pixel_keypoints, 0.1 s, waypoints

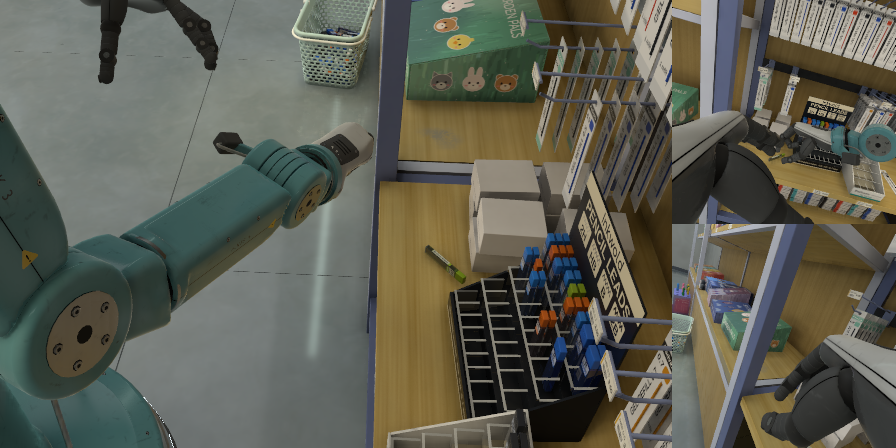R 0 -65 893, -7 26 96, 73 -64 23, 8, tips 15 30 124, 15 63 125, 6 44 75. L -202 -182 803, 28 95 -13, -93 24 -28, 96, tips 15 12 123, 21 -106 124, 4 -106 125. Camera 1182, 0 -70 -71

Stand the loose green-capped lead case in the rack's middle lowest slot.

R532329537524431514536415517t500501501i500501500m500500500 L298129500271274500373248500
